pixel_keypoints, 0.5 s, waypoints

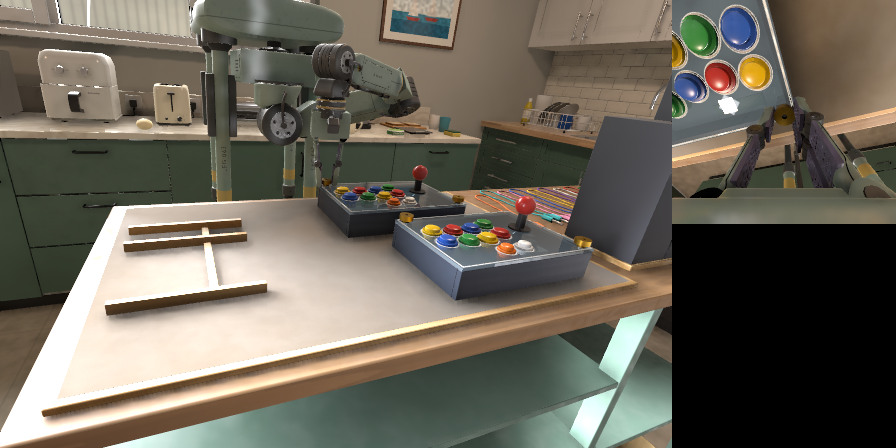R -21 -109 845, -7 92 38, -99 -3 -12, 23. Base. Camera 305, 8 -92 -38

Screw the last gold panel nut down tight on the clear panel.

R493350498493432477487426518 B500500500
